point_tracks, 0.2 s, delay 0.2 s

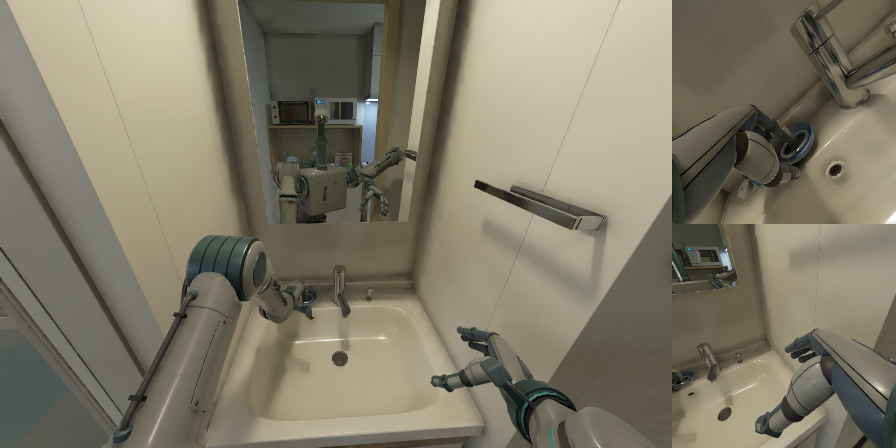R 208 233 399, -43 42 80, 70 -41 59, 93, tips 15 -10 122, 21 103 119, 4 105 123, -13 105 119, -28 101 98. L -131 289 837, 4 69 72, -12 72 -68, 13, tips 11 -23 126, 22 -74 123, 5 -29 83, -8 -26 81, -16 -28 72. Camera 651, 0 -91 -42
0: (527.1, 358.1, 0.303)
1: (438.3, 379.8, 0.366)
2: (463.1, 331.8, 0.433)
3: (0.015, -0.010, 0.122)
4: (0.021, 0.103, 0.119)
5: (0.004, 0.105, 0.123)
6: (-0.013, 0.105, 0.119)
7: (-0.028, 0.101, 0.098)
10: (294.2, 284.4, 0.751)
11: (298.8, 304.5, 0.826)
12: (300.8, 296.1, 0.849)
13: (0.011, -0.023, 0.126)
14: (0.022, -0.074, 0.123)
15: (0.005, -0.029, 0.083)
16: (-0.008, -0.026, 0.081)
17: (-0.016, -0.028, 0.072)

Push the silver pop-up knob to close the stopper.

0: (527.0, 358.0, 0.303)
1: (438.2, 379.8, 0.366)
2: (463.1, 331.8, 0.433)
10: (294.2, 284.5, 0.751)
11: (299.2, 302.8, 0.831)
12: (300.4, 297.7, 0.844)
13: (0.014, -0.042, 0.121)
15: (0.006, -0.029, 0.083)
16: (-0.008, -0.026, 0.078)
17: (-0.016, -0.028, 0.074)
